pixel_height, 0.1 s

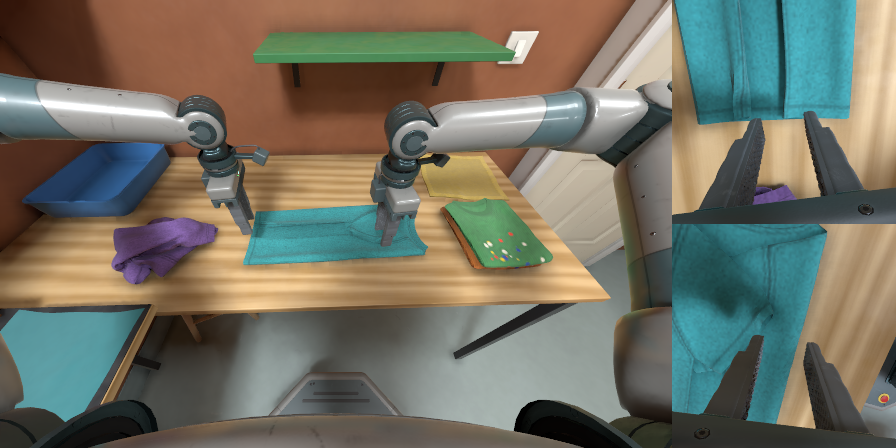R 116 430 344, 0 100 0, 16 0 -99, 40. L -228 434 383, 0 100 0, 16 0 -99, 40. Base. Head 0 49. Camera 513, 0 75 66, 100 0 0

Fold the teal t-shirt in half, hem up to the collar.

R372225087501485500500 L244224081500485500500 B500500500
